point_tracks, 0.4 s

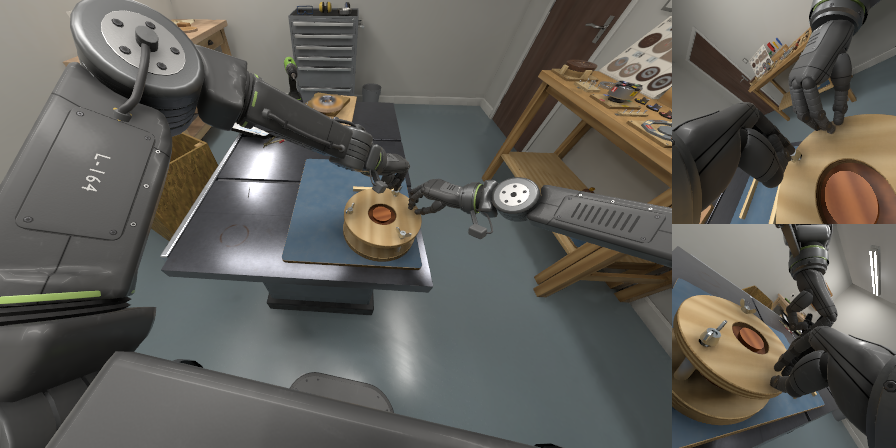R 199 -40 562, -31 37 88, -70 -71 5, 6, tips 13 30 105, 17 48 105, 3 49 105, -11 49 103, -23 51 92. L 152 -93 571, 21 51 83, -84 54 -11, 0, tips 17 -37 67, 15 -39 104, 5 -37 62, -8 -34 56, -19 -33 50. Base. Camera 517, 0 -63 -78
0: (451.1, 181.8, 0.457)
1: (418.3, 210.8, 0.561)
2: (410.8, 203.5, 0.562)
3: (0.013, 0.030, 0.105)
4: (0.017, 0.048, 0.105)
5: (0.003, 0.049, 0.105)
6: (-0.011, 0.049, 0.103)
7: (-0.023, 0.051, 0.092)
10: (395.2, 149.6, 0.471)
11: (391.5, 188.4, 0.570)
12: (397.8, 184.4, 0.573)
13: (0.017, -0.037, 0.067)
14: (0.015, -0.039, 0.104)
15: (0.005, -0.037, 0.062)
16: (-0.008, -0.034, 0.056)
17: (-0.019, -0.033, 0.050)
base: (0.000, 0.000, 0.000)

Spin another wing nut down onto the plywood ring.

0: (449.4, 185.1, 0.463)
1: (417.3, 213.2, 0.567)
2: (409.9, 205.9, 0.569)
3: (0.013, 0.030, 0.104)
5: (0.004, 0.049, 0.105)
10: (396.6, 149.7, 0.473)
11: (393.0, 188.2, 0.572)
12: (399.3, 184.1, 0.574)
14: (0.014, -0.039, 0.105)
15: (0.005, -0.036, 0.062)
17: (-0.018, -0.033, 0.050)
